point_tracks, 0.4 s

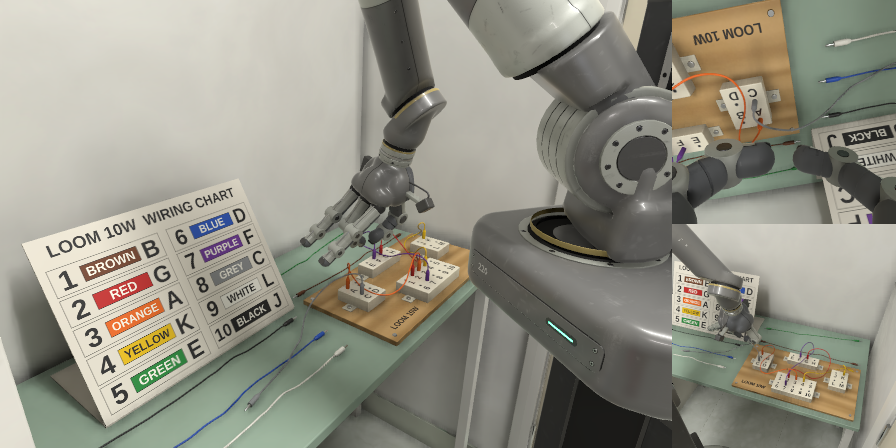R 57 35 904, -24 83 50, -77 15 -62, 13, tips 0 -20 158, 30 124 157, 0 17 160, -30 121 160. Base. Camera 562, 1 -92 -38
0: (383.7, 186.8, 0.844)
1: (371.4, 239.7, 0.915)
2: (358.6, 242.9, 0.894)
3: (0.000, -0.020, 0.158)
4: (0.030, 0.124, 0.157)
5: (0.000, 0.017, 0.160)
6: (-0.030, 0.121, 0.160)
base: (0.000, 0.000, 0.000)

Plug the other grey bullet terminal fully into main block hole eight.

0: (347.9, 200.4, 0.825)
1: (347.8, 261.8, 0.874)
2: (331.9, 264.0, 0.857)
4: (0.030, 0.124, 0.158)
5: (0.000, 0.018, 0.161)
6: (-0.030, 0.125, 0.157)
